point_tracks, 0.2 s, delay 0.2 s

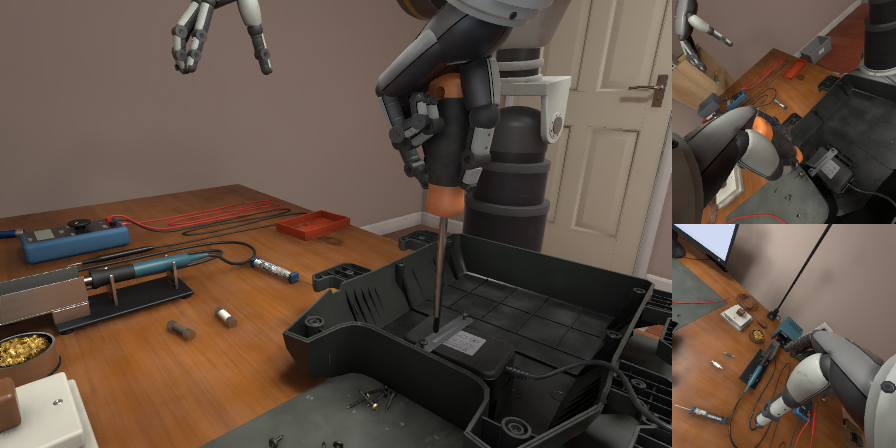R -127 -190 503, -1 95 30, -77 19 -61, 81, tips 13 -10 103, 18 89 104, 3 90 105, -11 90 102, -24 88 86. L 84 -37 313, 14 94 31, 56 18 -81, 20, tips 12 -24 104, 20 -55 105, 6 -57 104, -9 -36 47, -18 -35 43. Camera 254, 1 -95 -30
0: (220.9, -51.7, 0.467)
1: (265.4, 65.6, 0.534)
2: (187.0, 62.2, 0.473)
3: (0.013, -0.010, 0.103)
4: (0.018, 0.089, 0.104)
5: (0.003, 0.090, 0.105)
6: (-0.011, 0.090, 0.102)
7: (-0.024, 0.088, 0.086)
10: (438.0, -7.0, 0.275)
11: (470.7, 174.9, 0.297)
12: (429.2, 170.3, 0.329)
13: (0.012, -0.024, 0.104)
14: (0.020, -0.055, 0.105)
15: (0.006, -0.057, 0.104)
16: (-0.009, -0.036, 0.047)
17: (-0.018, -0.035, 0.043)

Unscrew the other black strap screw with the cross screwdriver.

0: (220.5, -50.5, 0.467)
1: (265.2, 66.6, 0.534)
2: (186.8, 63.5, 0.473)
10: (421.6, -5.9, 0.270)
11: (448.1, 177.9, 0.298)
12: (422.7, 174.8, 0.318)
13: (0.014, -0.044, 0.097)
14: (0.018, -0.047, 0.103)
15: (0.005, -0.049, 0.101)
16: (-0.009, -0.036, 0.046)
